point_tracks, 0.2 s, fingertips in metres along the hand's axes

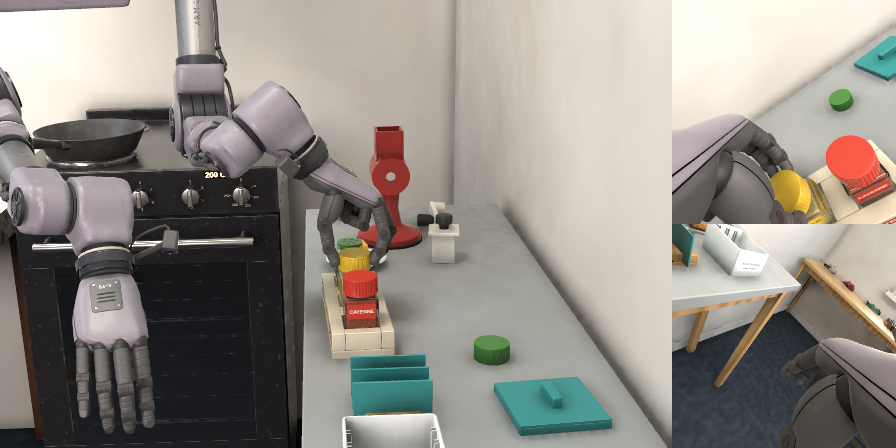R -231 195 1051, 2 95 30, 28 28 -92, 96, tips 15 -12 123, 26 105 124, 5 106 125, -16 106 122, -40 102 103. L 26 43 1247, 2 95 30, -99 7 -14, 38, tips 15 -20 124, 23 -72 125, 5 -74 125, -12 -43 55, -28 -40 50. Base. Camera 1352, -2 -95 -30
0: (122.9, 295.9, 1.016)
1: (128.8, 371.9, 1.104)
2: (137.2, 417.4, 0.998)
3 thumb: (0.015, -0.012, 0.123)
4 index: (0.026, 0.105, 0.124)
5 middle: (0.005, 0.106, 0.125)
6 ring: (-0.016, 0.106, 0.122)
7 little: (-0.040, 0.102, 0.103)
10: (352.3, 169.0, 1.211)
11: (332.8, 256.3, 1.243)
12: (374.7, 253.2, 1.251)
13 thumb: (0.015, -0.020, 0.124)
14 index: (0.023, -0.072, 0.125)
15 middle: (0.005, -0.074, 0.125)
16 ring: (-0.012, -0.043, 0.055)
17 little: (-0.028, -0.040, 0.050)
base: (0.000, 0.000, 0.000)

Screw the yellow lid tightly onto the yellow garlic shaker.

0: (122.6, 296.0, 1.015)
1: (128.3, 372.1, 1.104)
2: (136.7, 417.5, 0.998)
10: (351.5, 171.0, 1.213)
11: (337.7, 255.3, 1.256)
12: (367.9, 258.2, 1.242)
13 thumb: (0.017, -0.032, 0.122)
14 index: (0.023, -0.067, 0.124)
15 middle: (0.005, -0.068, 0.124)
